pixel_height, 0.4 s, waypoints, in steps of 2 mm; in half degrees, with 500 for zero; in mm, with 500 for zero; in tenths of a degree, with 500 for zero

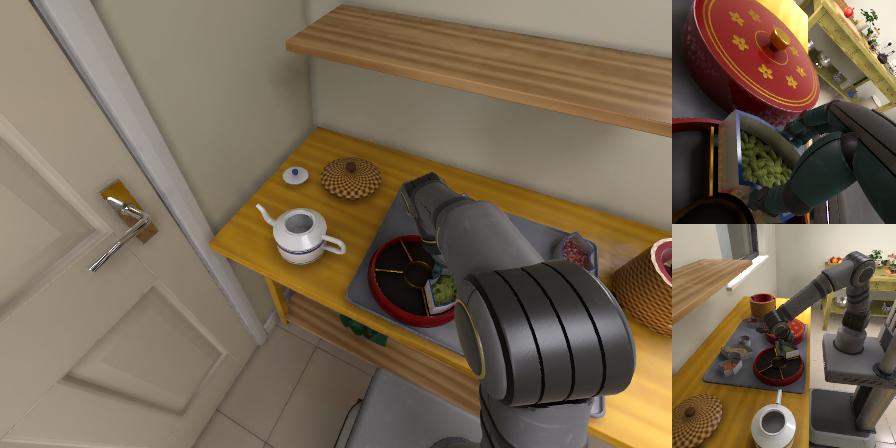R 230 551 283, 0 100 1, 68 0 -74, 53, tips 13 7 105, 18 72 105, 3 73 105. Base. Camera 1439, 0 78 62, 100 0 0

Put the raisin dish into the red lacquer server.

R446288436499500500485t503535492i499476496m500488498 B500501500
